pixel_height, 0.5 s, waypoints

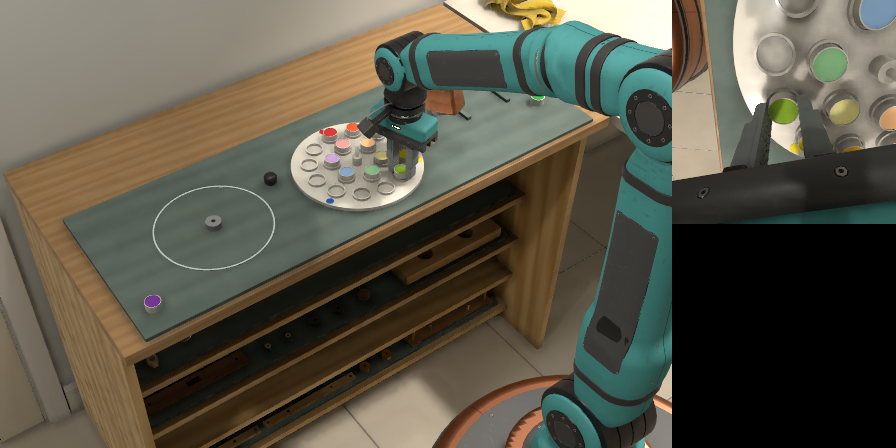R 101 1083 1282, 0 100 0, -81 0 59, 25. Camera 1123, -1 69 72, 100 2 0

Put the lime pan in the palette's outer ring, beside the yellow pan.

R401167039500500500515
